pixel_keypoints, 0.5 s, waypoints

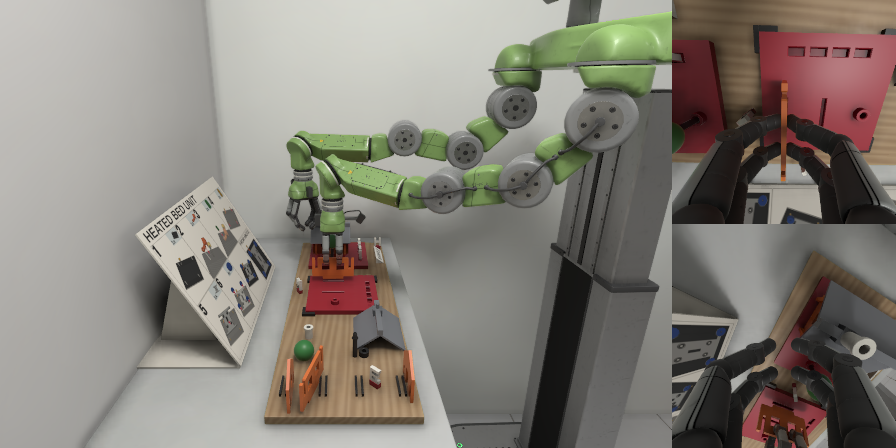R -101 2 1341, 1 94 33, 88 -16 45, 16, tips 18 -16 147, 18 16 146, -18 15 146, -18 -15 146. L -9 100 1184, 1 95 32, -1 32 -95, 0, tips 18 7 146, 18 -8 146, -18 -8 146, -18 8 146. Base. Camera 582, -1 -95 -33

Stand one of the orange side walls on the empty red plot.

R467446500463501500473498500t500500500i500500500m500500500r500500500 L496492498496554498496550498t500480489i500529482m500528483r500472483 B500500500
